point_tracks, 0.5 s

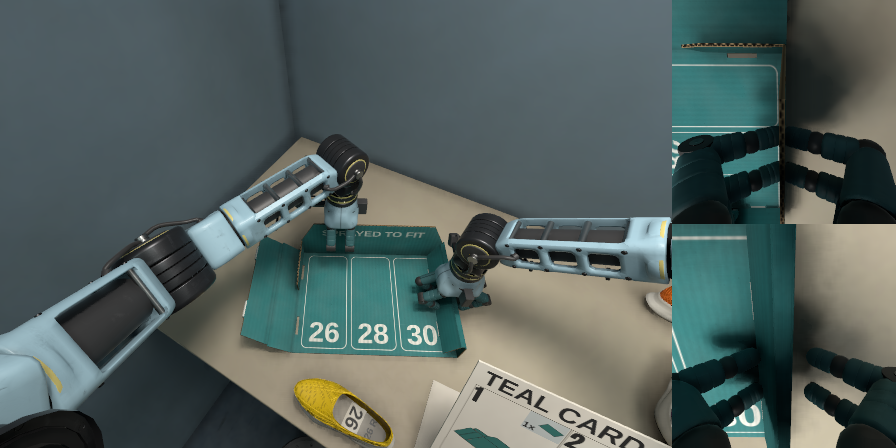R 230 162 683, 0 61 79, 100 2 -1, 37, tips 19 -27 111, 19 26 111, -19 26 111, -19 -27 111. L 11 31 710, 0 61 79, 4 -79 61, 0, tips 19 6 106, 19 -7 107, -19 -7 107, -19 6 106. Base. Head 9 52. Camera 643, 0 -61 -79
0: (462.4, 271.8, 0.588)
1: (430.9, 299.7, 0.683)
2: (458.0, 300.4, 0.682)
3: (0.019, -0.027, 0.111)
4: (0.019, 0.026, 0.111)
5: (-0.019, 0.026, 0.111)
6: (-0.019, -0.027, 0.111)
10: (340.5, 200.4, 0.615)
11: (340.0, 233.3, 0.716)
12: (339.7, 240.8, 0.703)
13: (0.019, 0.006, 0.106)
14: (0.019, -0.007, 0.107)
15: (-0.019, -0.007, 0.107)
16: (-0.019, 0.006, 0.106)
base: (0.000, 0.000, 0.000)
head: (0.152, 0.909)

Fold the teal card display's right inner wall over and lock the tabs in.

0: (464.1, 272.2, 0.591)
1: (434.6, 300.0, 0.686)
2: (458.0, 300.5, 0.685)
3: (0.019, -0.027, 0.112)
4: (0.019, 0.019, 0.109)
5: (-0.019, 0.018, 0.109)
10: (339.8, 203.1, 0.622)
11: (339.3, 235.6, 0.723)
12: (339.0, 243.0, 0.710)
13: (0.019, -0.003, 0.100)
14: (0.019, 0.005, 0.098)
15: (-0.019, 0.006, 0.098)
16: (-0.019, -0.005, 0.098)
